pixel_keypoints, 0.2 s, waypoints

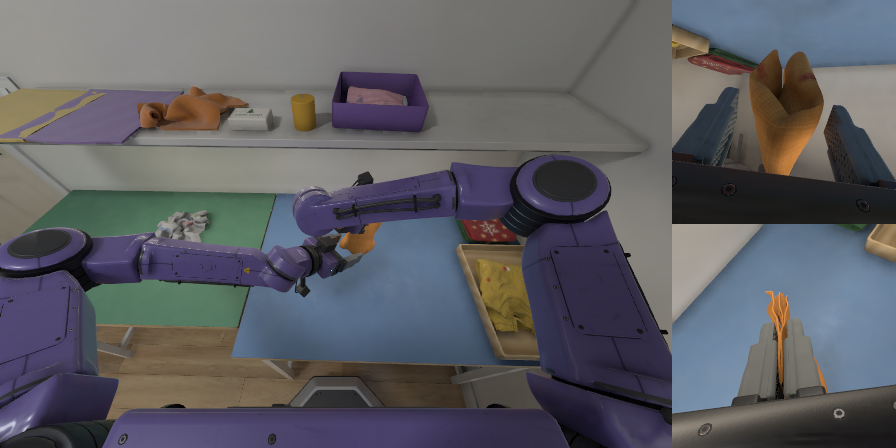R 85 -25 578, 59 0 81, 66 58 -48, 8. L 28 64 601, 65 -11 75, -66 -58 49, 72. Base. Head 0 50. Camera 660, 0 -64 -77

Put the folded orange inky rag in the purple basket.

R505482501529481497535488504 L482547519502518516524549519 B500500500
